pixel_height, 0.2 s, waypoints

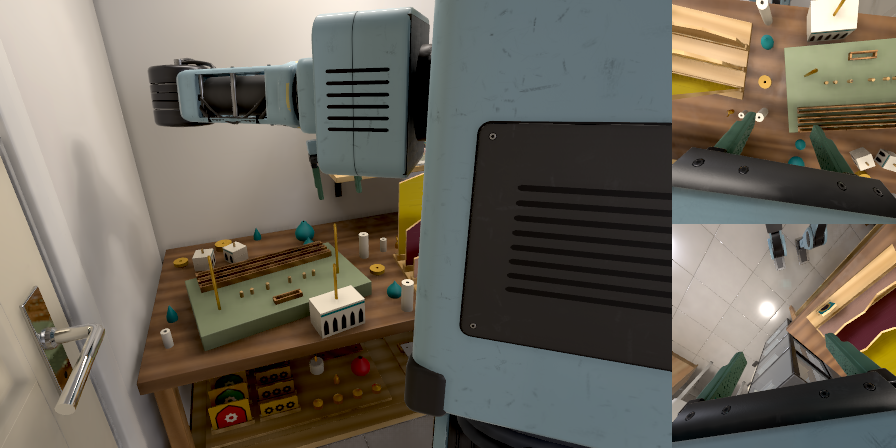R 516 234 713, 0 100 0, -94 0 33, 110. L -8 311 869, 10 99 -12, -98 8 -17, 76. Base. Camera 513, -2 41 91, 100 5 0

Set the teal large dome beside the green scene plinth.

R626164279 L340185205505503501500 B500500500
